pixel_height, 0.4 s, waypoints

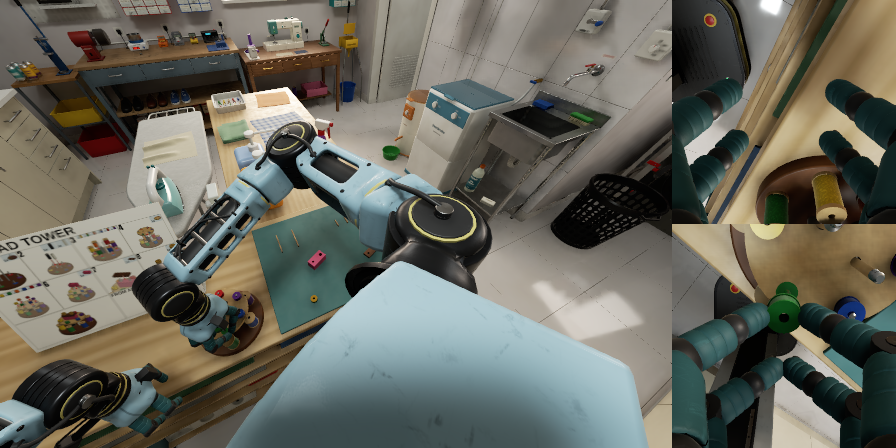R -259 555 140, 0 100 0, 34 0 94, 15, tips 19 -15 131, 19 16 131, -19 6 128, -19 -7 128. L -373 607 17, 1 100 0, -78 1 62, 48, tips 19 32 131, 19 -32 131, -19 -32 131, -19 32 131. Base. Head -60 50. Camera 683, 0 77 64, 100 0 0

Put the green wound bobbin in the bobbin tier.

R223329126500500500485t500508497i500487495m500497499r500503499 L160397077500500500499t500500500i500500500m500500500r500501500 E500500
